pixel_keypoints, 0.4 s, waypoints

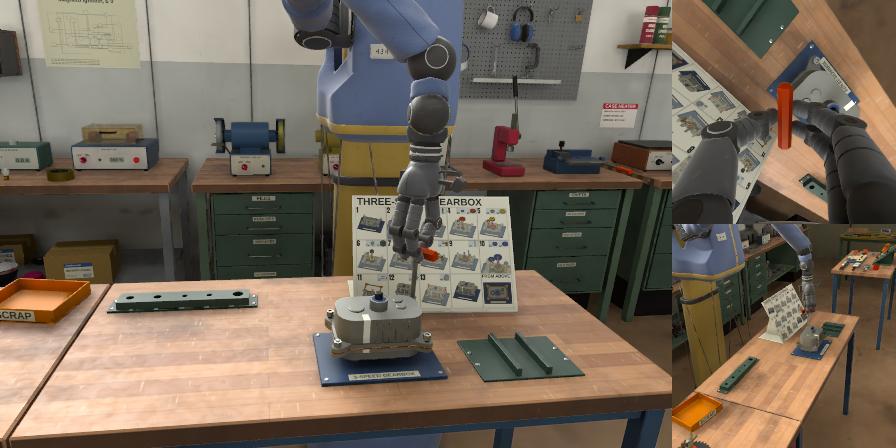R 161 50 997, -4 97 26, -66 17 -73, 12, tips 0 -17 176, 15 17 178, -15 18 177. Base. Camera 552, 2 -95 -31

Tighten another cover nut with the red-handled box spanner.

R585449500583536495575538507t500525488i500484494m500477490 B500500500
